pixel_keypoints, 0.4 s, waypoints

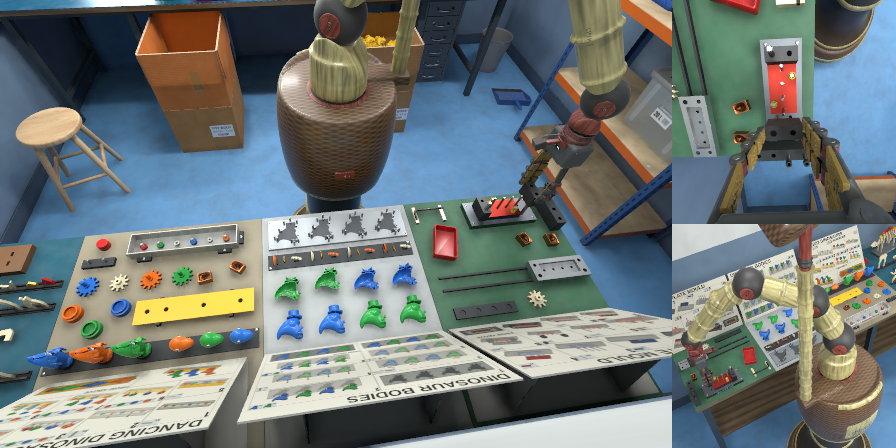R 547 -99 910, -1 57 82, -13 -82 56, 57. Base. Camera 800, 2 -56 -83

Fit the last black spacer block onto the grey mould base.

R713415542695473542685446533 B500500500
